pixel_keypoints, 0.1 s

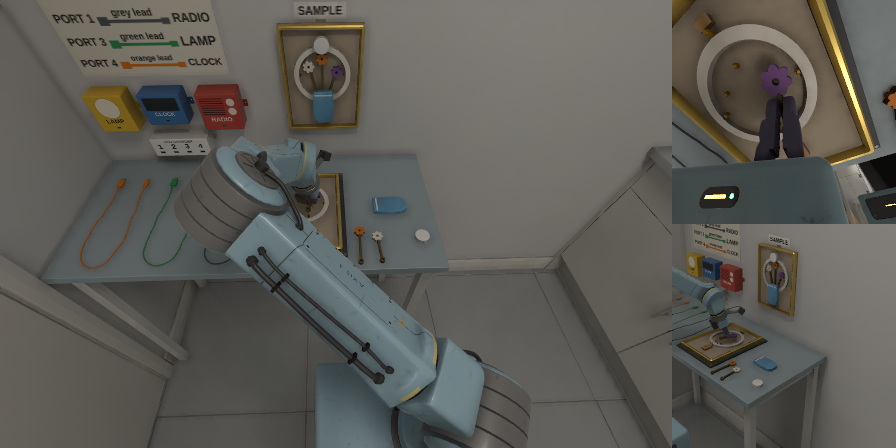R -63 -67 841, 11 35 93, 95 23 -20, 4. Camera 671, 0 -62 -78

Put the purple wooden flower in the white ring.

R467433511473464508478466510
